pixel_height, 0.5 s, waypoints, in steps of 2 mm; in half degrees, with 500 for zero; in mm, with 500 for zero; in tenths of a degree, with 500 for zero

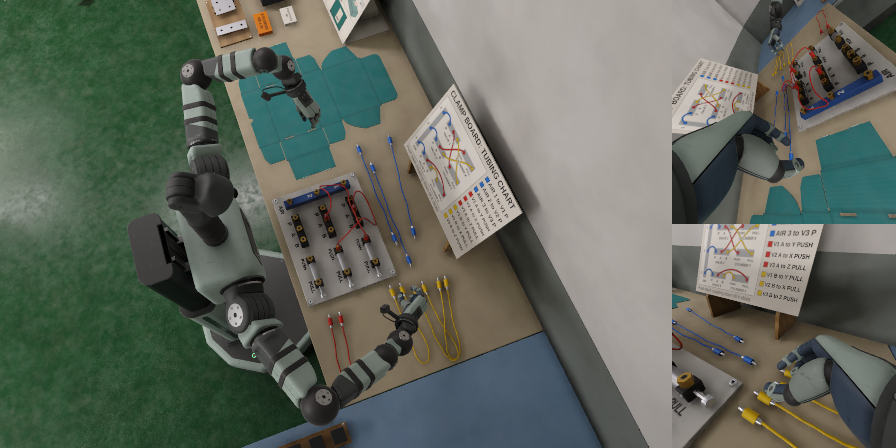R 153 1521 331, -26 71 65, 91 -4 42, 13, tips 13 22 105, 13 58 106, 6 36 62, -8 34 55. L -143 1410 855, -1 100 0, -72 -1 69, 13, tips 13 -22 104, 13 -58 105, 6 -37 62, -8 -33 56. Base. Camera 2408, -4 94 34, 100 4 0

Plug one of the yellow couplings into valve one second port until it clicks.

R407297425502508506501t500500500i500500500m500500500r500500500 L308121499500500500499t500500500i500500500m500501500r500499499 B500500500
